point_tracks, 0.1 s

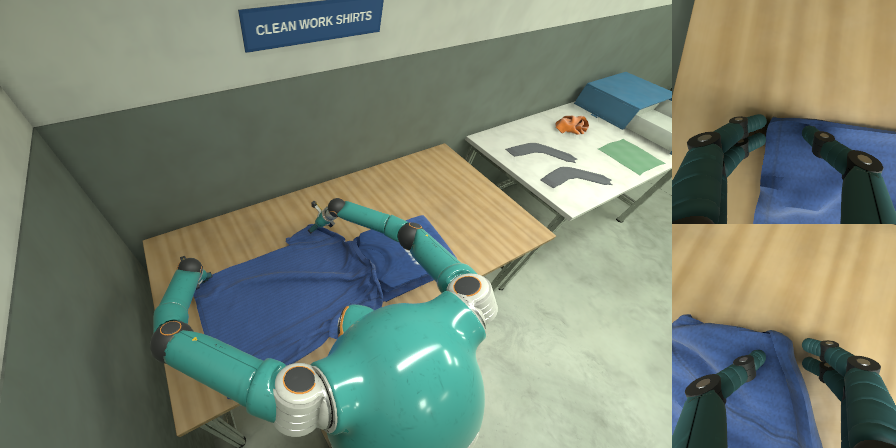R -92 9 1396, -41 31 86, 61 -61 51, 40, tips 0 -29 146, 12 28 147, -12 28 147. L -530 227 1193, -31 37 88, 82 -37 45, 39, tips 0 29 145, 12 -27 146, -12 -28 146. Base. Camera 1099, 4 -64 -76
0: (324.7, 216.3, 1.293)
1: (309.8, 229.3, 1.381)
2: (318.5, 221.0, 1.411)
3: (0.000, -0.029, 0.146)
4: (0.012, 0.028, 0.147)
5: (-0.012, 0.028, 0.147)
10: (192.0, 276.3, 1.088)
11: (202.5, 279.7, 1.207)
12: (186.5, 286.8, 1.180)
13: (0.000, 0.029, 0.145)
14: (0.012, -0.027, 0.146)
15: (-0.012, -0.028, 0.146)
base: (0.000, 0.000, 0.000)

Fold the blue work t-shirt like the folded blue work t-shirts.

0: (324.4, 216.1, 1.293)
1: (309.8, 228.9, 1.382)
2: (318.2, 221.0, 1.411)
3: (0.000, -0.027, 0.146)
4: (0.012, 0.026, 0.147)
5: (-0.012, 0.026, 0.147)
10: (192.2, 277.1, 1.092)
11: (202.6, 280.7, 1.210)
12: (187.0, 287.7, 1.184)
13: (0.000, 0.028, 0.145)
14: (0.012, -0.026, 0.146)
15: (-0.012, -0.026, 0.147)
